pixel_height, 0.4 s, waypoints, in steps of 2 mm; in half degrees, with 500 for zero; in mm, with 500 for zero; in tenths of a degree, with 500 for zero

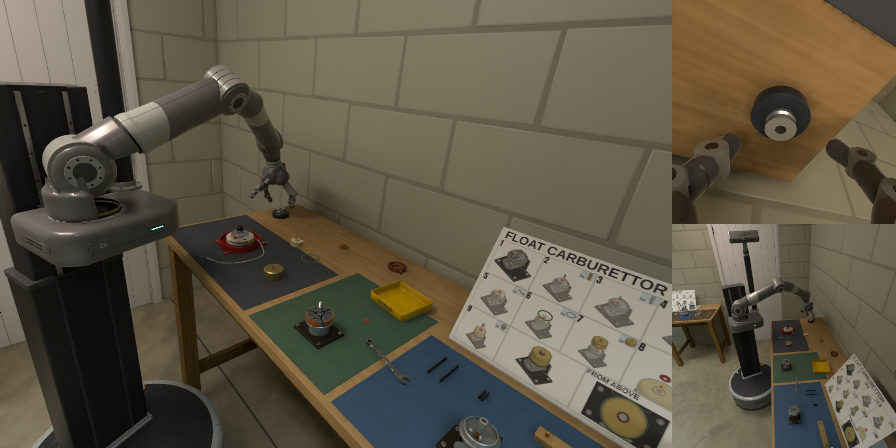R -199 489 1437, 12 95 30, -90 -2 43, 86, tips 0 -56 176, 30 125 157, 0 53 178, -30 123 159. Base. Camera 1418, 3 37 93, 100 -8 0

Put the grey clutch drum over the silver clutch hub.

R279209443500500500491t500505500i500499500m500495500r500503498 B500500500
